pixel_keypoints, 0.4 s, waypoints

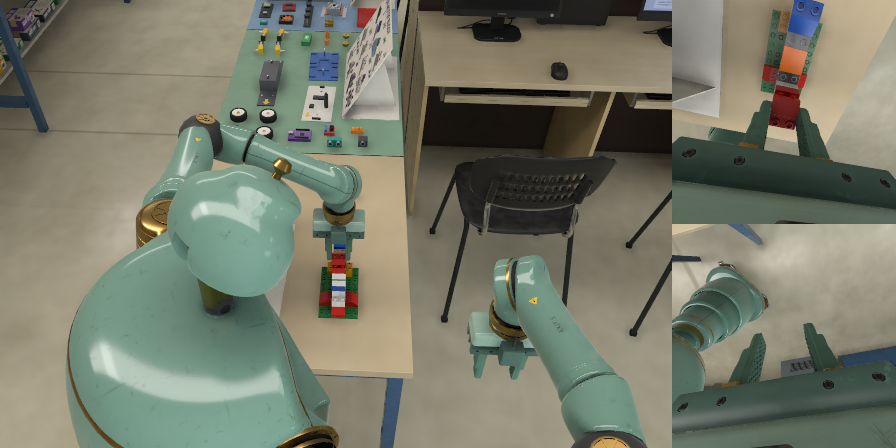R 258 235 999, 0 72 69, 100 3 -3, 47. L 6 68 1405, 0 71 70, 100 3 -2, 31. Base. Camera 1213, 0 -71 -70

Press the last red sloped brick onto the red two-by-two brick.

R672649500637714500679716500 L502488503511544503494544503 B500500500
